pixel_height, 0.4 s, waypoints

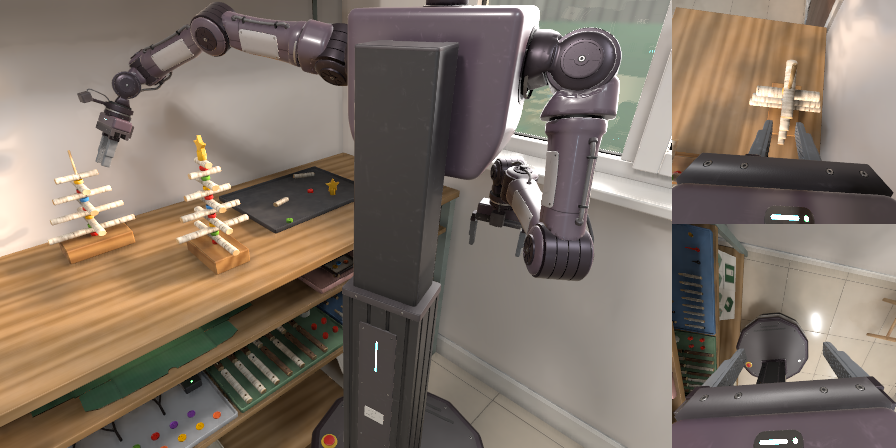R 419 582 973, 0 100 0, 85 0 -53, 110. L -627 368 1078, -35 87 -35, -70 0 71, 32. Base. Camera 611, -1 47 88, 100 1 0

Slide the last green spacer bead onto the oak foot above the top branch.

R494244029 L163159228493445504500 B500500500
